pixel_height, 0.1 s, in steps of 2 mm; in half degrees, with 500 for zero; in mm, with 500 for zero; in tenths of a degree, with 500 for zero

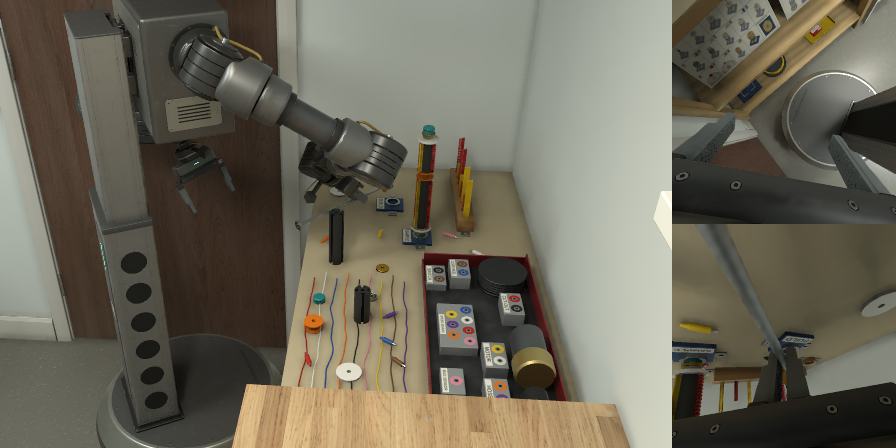R 77 978 1696, 56 72 40, -58 0 81, 7. L -325 1007 1735, 41 89 -19, -80 25 -55, 110. Base. Camera 1814, 1 53 85, 100 -1 0

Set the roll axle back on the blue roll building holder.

R358184433500500500493 L211197404 B500500500
